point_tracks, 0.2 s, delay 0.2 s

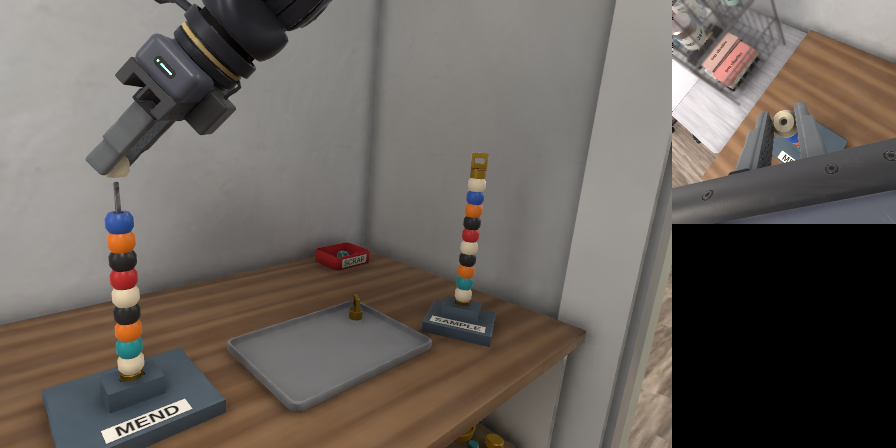R -205 -62 395, -74 65 19, 4 -25 97, 24. Base. Camera 314, 4 -97 -24
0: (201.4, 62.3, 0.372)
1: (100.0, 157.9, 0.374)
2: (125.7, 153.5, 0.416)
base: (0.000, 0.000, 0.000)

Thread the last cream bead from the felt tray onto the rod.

0: (202.2, 73.3, 0.375)
1: (104.0, 167.6, 0.380)
2: (124.8, 163.1, 0.415)
